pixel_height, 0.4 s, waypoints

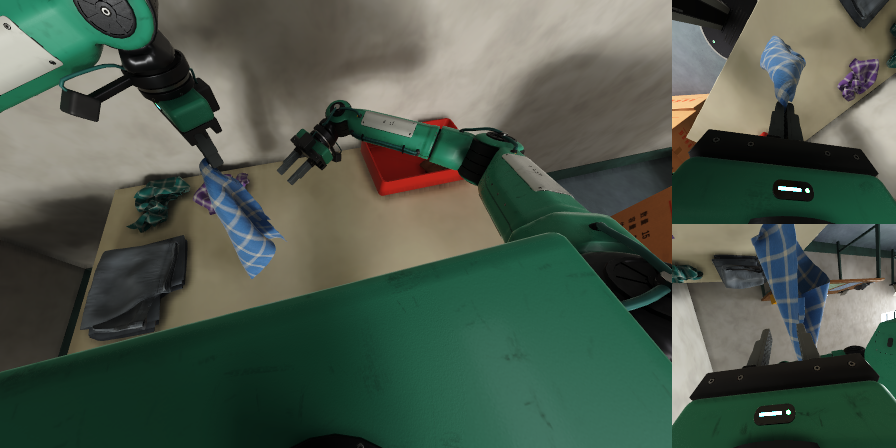R -131 470 420, -69 36 -62, 67 0 -74, 37. L -215 290 298, 0 100 -1, -69 1 72, 2. Base. Head -14 60. Camera 800, 0 87 49, 100 0 0

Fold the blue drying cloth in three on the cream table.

L212157510500500500502 B500500500
